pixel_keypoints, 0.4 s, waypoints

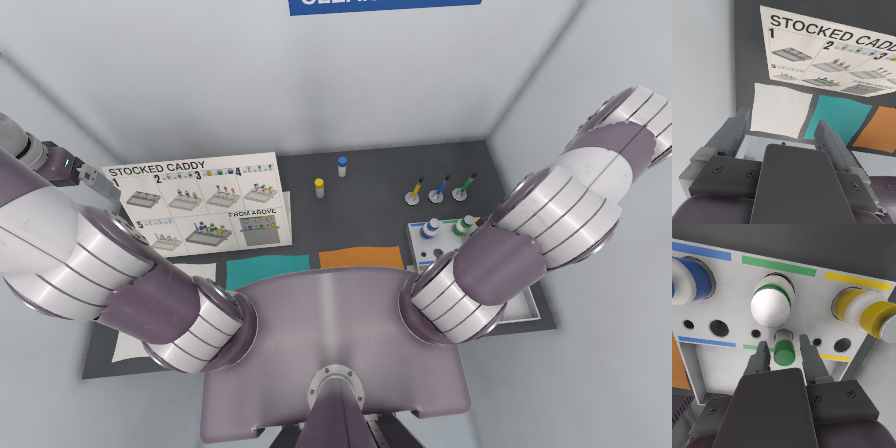R 401 61 829, 0 41 91, 90 -39 17, 44. L -500 -54 585, 0 41 91, 100 -9 4, 94. Base. Head -6 66. Camera 854, 0 -41 -91

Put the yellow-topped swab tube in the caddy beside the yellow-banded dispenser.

R664502479633534482651521482 L195404500 E502498
